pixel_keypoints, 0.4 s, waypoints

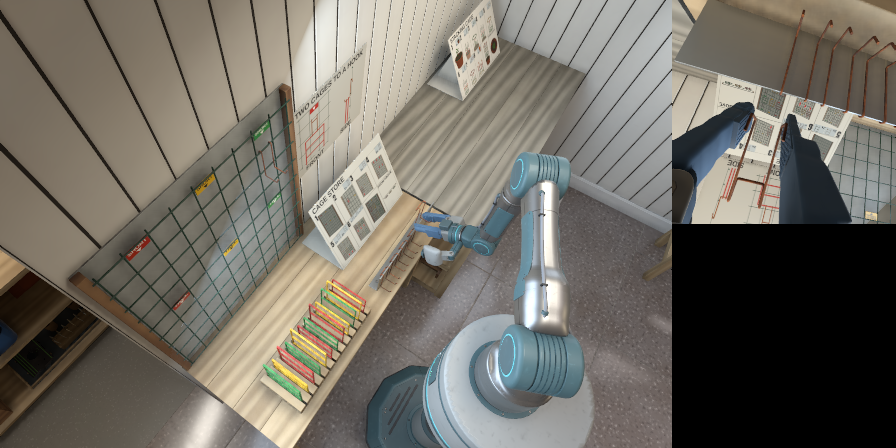R 289 9 1511, -71 -16 69, -58 70 -42, 38. Base. Camera 1467, 2 -50 -87

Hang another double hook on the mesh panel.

R587515424560498427552513429 B500500500
